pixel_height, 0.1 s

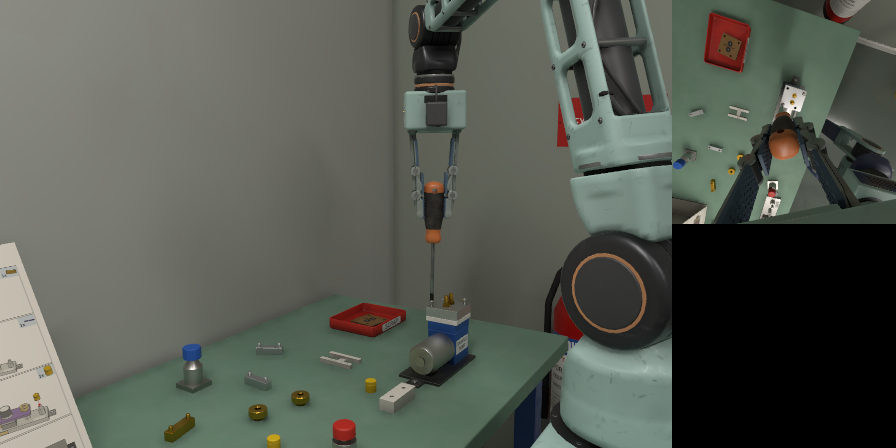R 158 130 973, 0 100 0, 100 0 -8, 30. Base. Camera 402, 0 16 99, 100 2 0

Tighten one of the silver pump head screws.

R433206268500559500491 B500500500
